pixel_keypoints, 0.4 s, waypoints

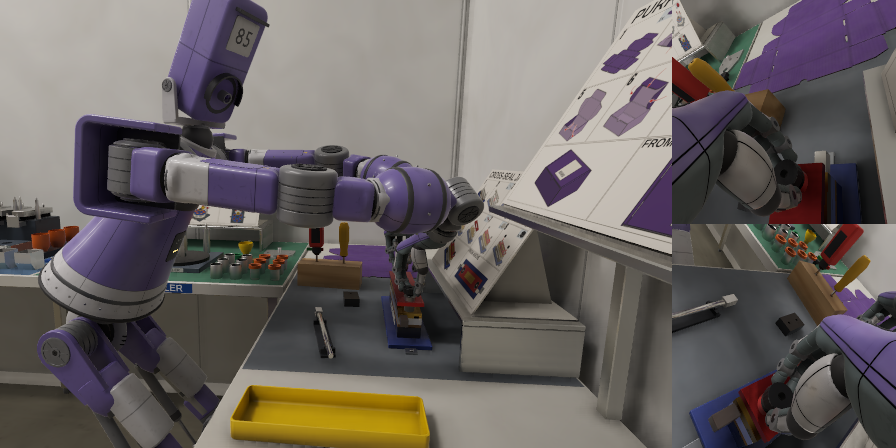R 159 135 855, -2 99 17, -50 -16 85, 22, tips 14 27 124, 23 64 125, 6 63 125, -10 44 55. L 172 104 1052, -2 99 17, 42 16 -89, 21, tips 13 -27 124, 24 -63 125, 6 -64 125, -10 -43 56. Base. Camera 382, 2 -99 -16

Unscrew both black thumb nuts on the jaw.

R575511502577599493568588506t500497500i500505500m500506500r500500500 L566491499567561494561555504t501505500i500495500m500496500r500500500 B500500500
